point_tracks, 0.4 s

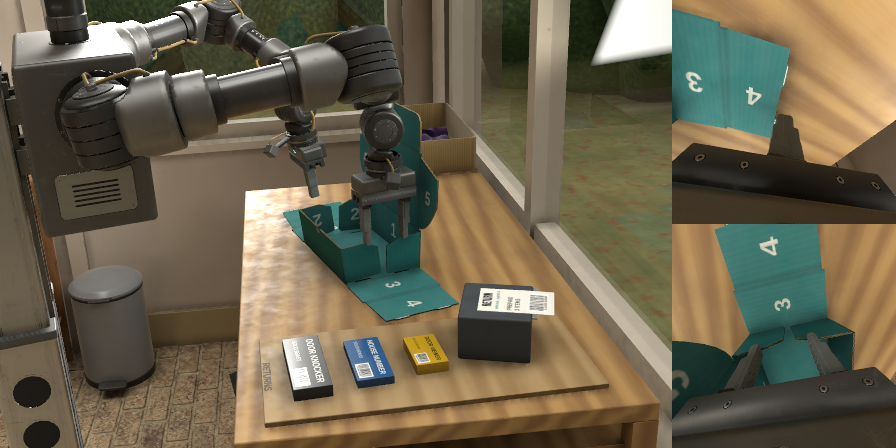R 92 19 1569, 5 93 37, -92 19 -33, 63. L -52 -75 1940, 18 89 42, -37 -33 87, 0. Base. Camera 697, -6 -93 -37
0: (382.2, 172.3, 1.524)
1: (404.3, 229.0, 1.583)
2: (364.0, 237.5, 1.555)
10: (302.4, 142.3, 1.890)
11: (311.2, 189.3, 1.949)
12: (314.2, 191.9, 1.931)
base: (0.000, 0.000, 0.000)

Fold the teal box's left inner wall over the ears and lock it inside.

0: (383.8, 179.3, 1.528)
1: (405.5, 235.9, 1.586)
2: (364.7, 244.2, 1.558)
10: (303.3, 155.1, 1.909)
11: (312.0, 201.3, 1.968)
12: (315.1, 204.0, 1.950)
